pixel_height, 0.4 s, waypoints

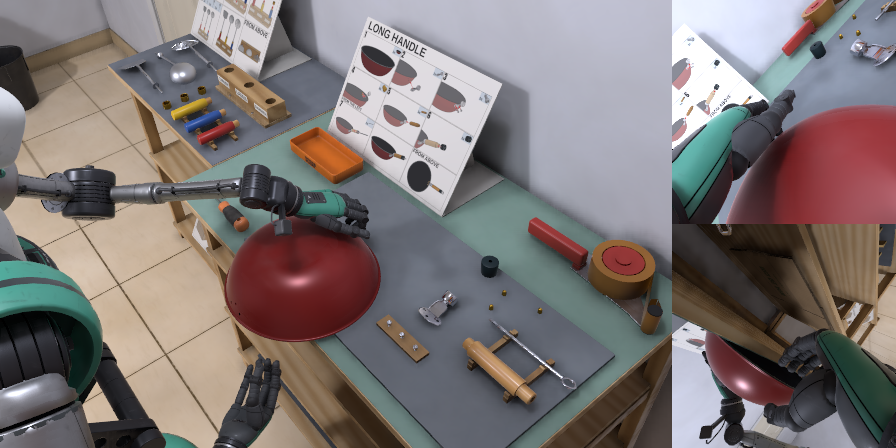R -201 956 662, 23 -65 73, 20 76 62, 50, tips 15 14 124, 21 79 126, 4 79 125, -12 80 122, -28 82 109. L -65 894 912, 18 98 5, -94 19 -29, 0, tips 65 -95 80, 23 -81 105, 4 -84 111, -13 -79 106, -32 -68 91. Base. Camera 952, -5 68 73, 100 8 0

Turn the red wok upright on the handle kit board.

R265368000500500500501t500500500i500500500m500500500r500500500l500500499 L339240055500500501501t500500500i500502499m500499500r500500500l500500500
